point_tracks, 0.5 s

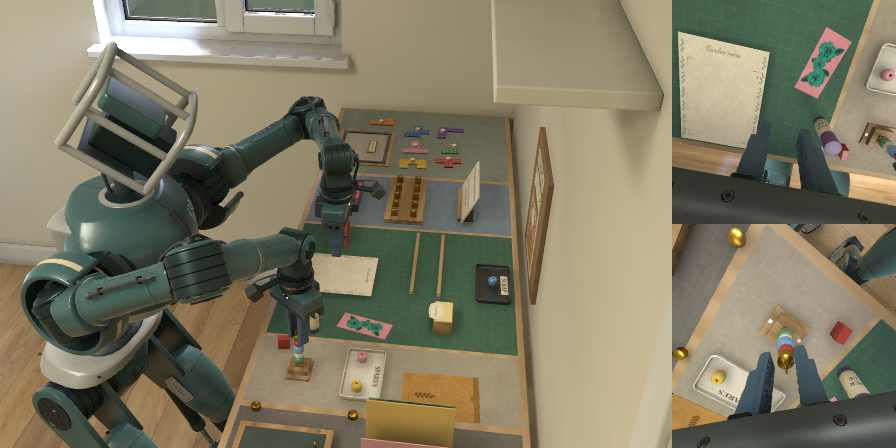R -74 216 1527, 1 84 54, -64 -41 65, 22. L 4 47 1659, 1 84 54, -18 53 -83, 27. Base. Camera 1104, -2 -84 -54
0: (295.0, 284.3, 1.462)
1: (303.8, 338.7, 1.514)
2: (290.9, 328.0, 1.541)
10: (336.3, 196.7, 1.594)
11: (335.1, 251.4, 1.640)
12: (338.9, 239.1, 1.679)
base: (0.000, 0.000, 0.000)

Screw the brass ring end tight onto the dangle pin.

0: (294.5, 284.3, 1.463)
1: (307.4, 331.2, 1.532)
2: (286.6, 335.0, 1.524)
10: (336.3, 196.5, 1.594)
11: (335.1, 251.3, 1.640)
12: (338.9, 238.9, 1.679)
